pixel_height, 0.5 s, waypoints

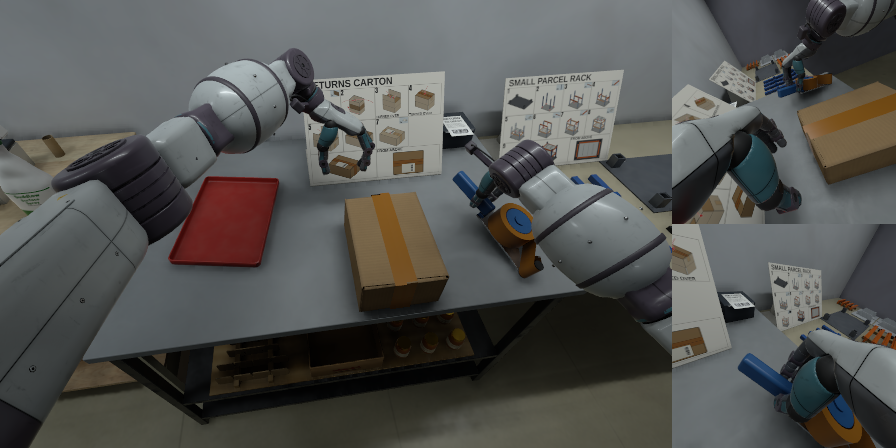R 376 602 622, -19 96 21, 76 0 65, 16, tips 21 38 153, 29 75 155, 4 73 152. L 22 539 676, 3 98 -20, -98 -2 -22, 75, tips 21 -10 153, 30 -105 154, 6 -106 154. Base. Head -8 49. Camera 755, 0 75 66, 100 0 0

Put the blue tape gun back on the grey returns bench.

R489199117484531488484t499527491i500487496m502487493 L344164216501500500499t500500500i500500500 B500500500
